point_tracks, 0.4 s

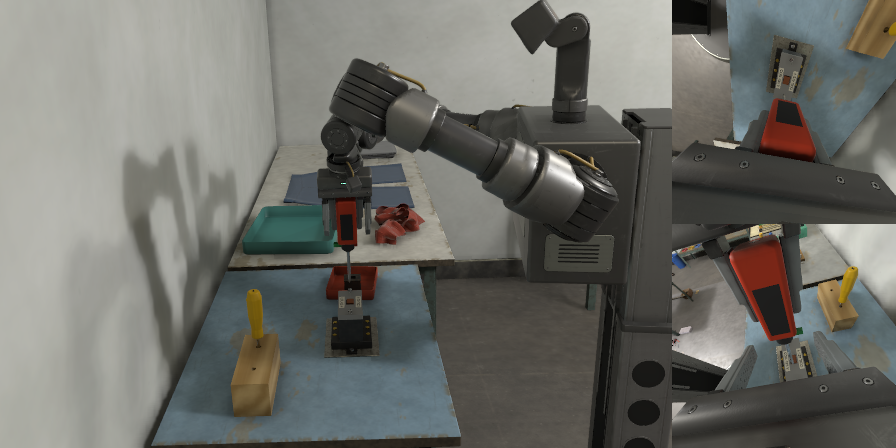R 25 10 1487, 1 81 -58, -100 4 3, 80. L 23 -2 1432, 5 86 50, -100 4 4, 42. Base. Camera 749, -5 -94 -33
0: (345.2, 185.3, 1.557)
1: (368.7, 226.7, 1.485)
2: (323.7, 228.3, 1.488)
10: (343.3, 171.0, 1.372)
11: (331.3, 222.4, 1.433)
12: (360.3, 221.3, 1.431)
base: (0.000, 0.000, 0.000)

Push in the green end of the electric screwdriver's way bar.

0: (346.2, 197.2, 1.536)
1: (370.1, 239.8, 1.464)
2: (324.4, 241.4, 1.467)
10: (343.2, 170.6, 1.371)
11: (333.6, 222.0, 1.432)
12: (357.9, 221.1, 1.430)
